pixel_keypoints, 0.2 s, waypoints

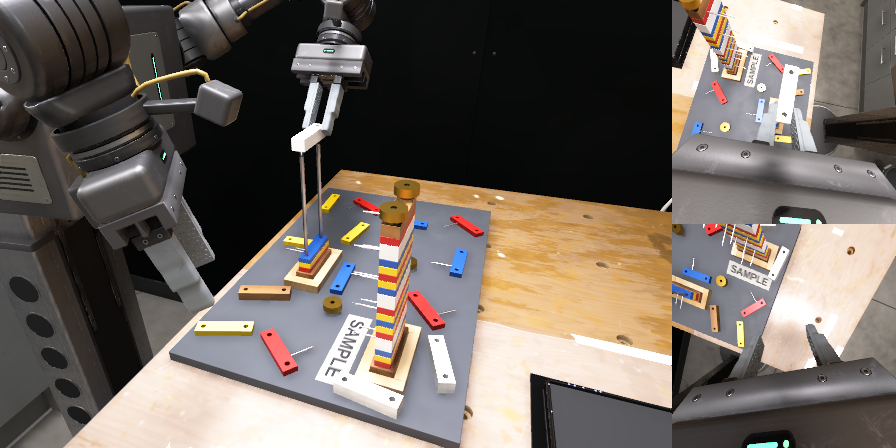R -122 43 380, 30 80 52, 24 46 -85, 60. L -27 -149 643, -22 96 -14, -93 -17 32, 19. Base. Camera 436, -1 -88 -48

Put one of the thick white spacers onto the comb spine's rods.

R288392500 L499249504472355502490359507 B500500500
